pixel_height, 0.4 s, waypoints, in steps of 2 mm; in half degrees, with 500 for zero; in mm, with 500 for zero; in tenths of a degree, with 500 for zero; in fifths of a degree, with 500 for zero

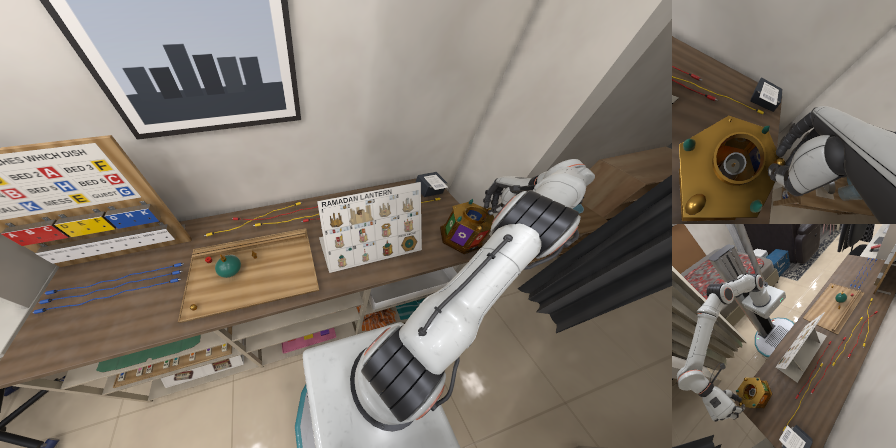R 646 647 669, -1 100 1, 0 -1 100, 13, tips 30 50 176, 30 90 177, 1 79 177, -14 59 88, -30 58 79. Base. Head -15 48. Camera 1597, 0 74 67, 100 0 0

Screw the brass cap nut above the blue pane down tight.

R491207475500500500496t481504500i510484500m514511500r500500500l500500500 E500500
